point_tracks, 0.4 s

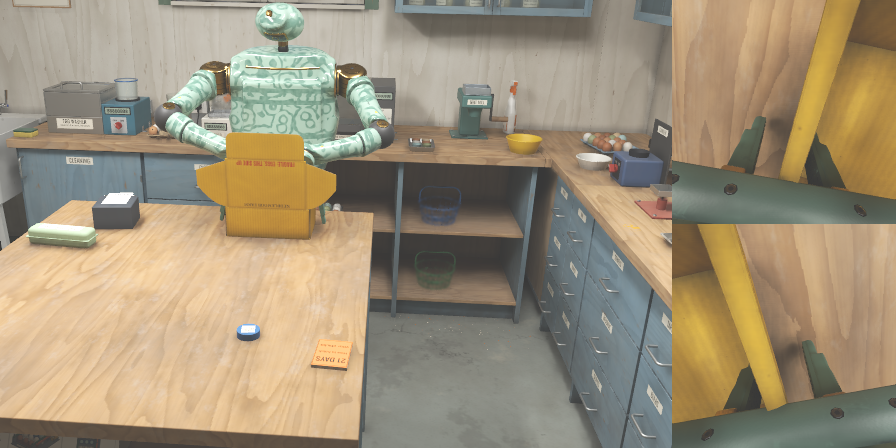R -337 -19 2148, -22 91 35, -97 -23 -1, 39. L -64 -10 2133, 19 93 32, -98 15 14, 39. Base. Camera 764, 2 -94 -35
0: (235.1, 181.9, 2.106)
1: (238.0, 219.1, 2.149)
2: (220.0, 214.9, 2.148)
10: (307.2, 183.8, 2.095)
11: (305.8, 221.2, 2.137)
12: (324.0, 218.4, 2.129)
base: (0.000, 0.000, 0.000)

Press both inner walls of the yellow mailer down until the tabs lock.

0: (234.2, 180.8, 2.104)
1: (238.4, 218.6, 2.147)
2: (216.2, 213.0, 2.146)
10: (308.1, 182.4, 2.092)
11: (305.4, 220.4, 2.135)
12: (327.6, 216.4, 2.125)
